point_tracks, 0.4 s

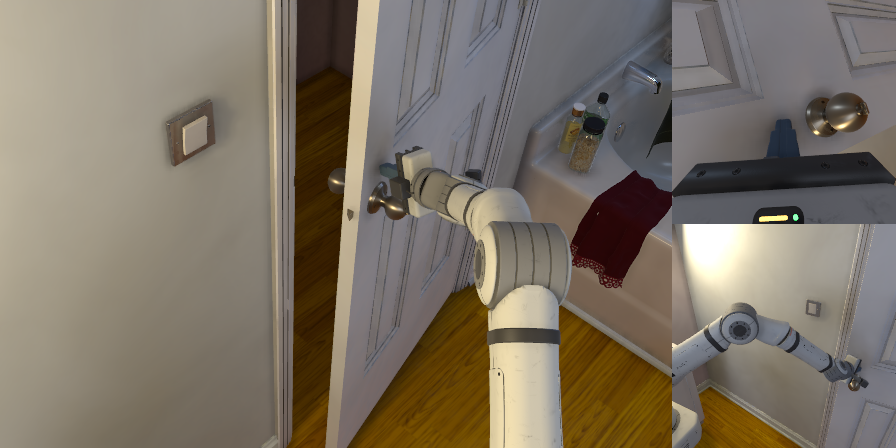R 95 -99 1426, -48 -28 83, 17 90 40, 0. Camera 2016, 5 -70 -72
0: (424.1, 184.4, 1.326)
1: (385.7, 163.9, 1.422)
2: (387.3, 174.0, 1.430)

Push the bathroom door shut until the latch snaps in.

0: (387.3, 166.9, 1.355)
1: (352.1, 147.8, 1.450)
2: (353.8, 157.9, 1.458)
